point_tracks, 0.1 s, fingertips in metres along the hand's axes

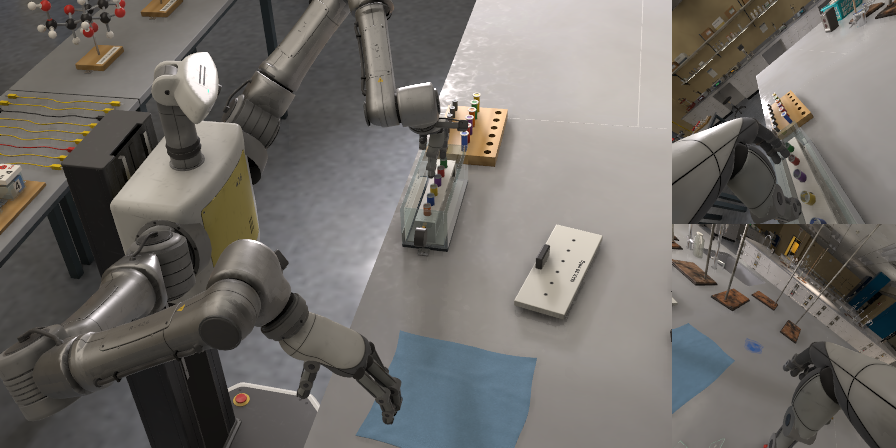R 16 228 1143, 9 78 61, 95 11 -28, 104, tips 9 -10 133, 25 112 135, 7 113 135, -11 113 131. L 216 -134 1839, 7 79 62, -25 61 -75, 57, tips 13 -14 134, 26 -87 136, 7 -87 136, -11 -44 71. Base. Camera 1184, -9 -78 -61
0: (338.7, 329.3, 1.070)
1: (303.3, 385.2, 1.160)
2: (391.5, 400.1, 1.126)
3 thumb: (0.009, -0.010, 0.133)
4 index: (0.025, 0.112, 0.135)
5 middle: (0.007, 0.113, 0.135)
6 ring: (-0.011, 0.113, 0.131)
10: (435.1, 113.0, 1.765)
11: (432.1, 171.1, 1.810)
12: (437.7, 151.2, 1.868)
13 thumb: (0.013, -0.014, 0.134)
14 index: (0.026, -0.087, 0.136)
15 middle: (0.007, -0.087, 0.136)
16 ring: (-0.011, -0.044, 0.071)
base: (0.000, 0.000, 0.000)

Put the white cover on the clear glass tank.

0: (339.4, 329.6, 1.070)
1: (303.9, 385.4, 1.160)
2: (392.2, 400.3, 1.126)
10: (435.4, 111.7, 1.763)
11: (432.3, 169.8, 1.808)
12: (437.9, 150.0, 1.865)
13 thumb: (0.012, -0.014, 0.134)
14 index: (0.025, -0.087, 0.136)
15 middle: (0.007, -0.087, 0.135)
